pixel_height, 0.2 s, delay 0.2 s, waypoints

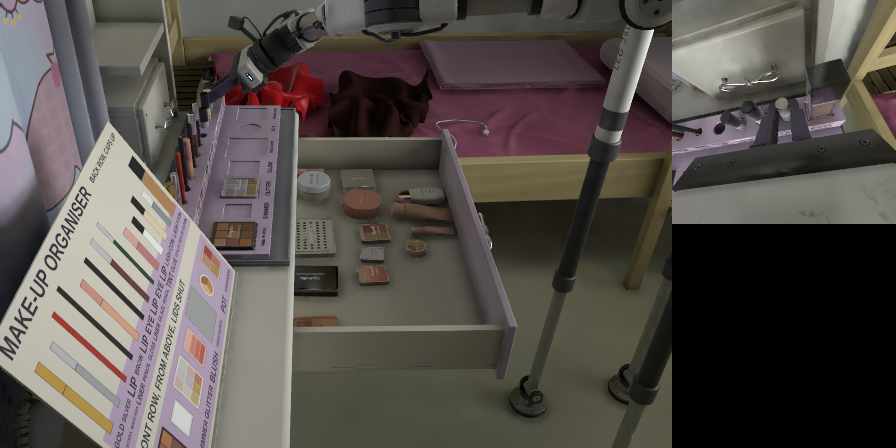R -247 600 1291, -81 59 -4, -4 1 100, 16. Base. Camera 804, 1 58 81, 100 -2 0

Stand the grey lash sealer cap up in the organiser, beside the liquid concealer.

R211096199501500500495 B500500500
